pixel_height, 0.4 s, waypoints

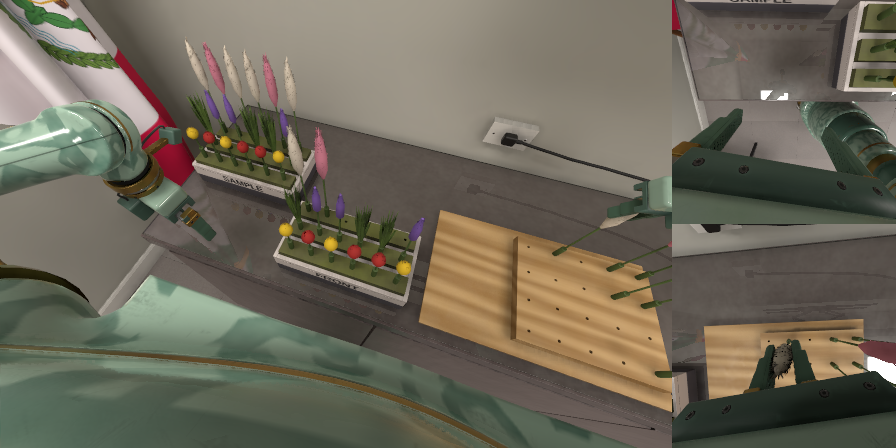R 539 422 268, 6 94 34, 99 0 -17, 21. L -285 434 263, 3 100 6, 85 0 -53, 110. Base. Camera 637, 0 86 50, 100 0 0

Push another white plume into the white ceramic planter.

R631208229500500500495 L185218203 B500500500
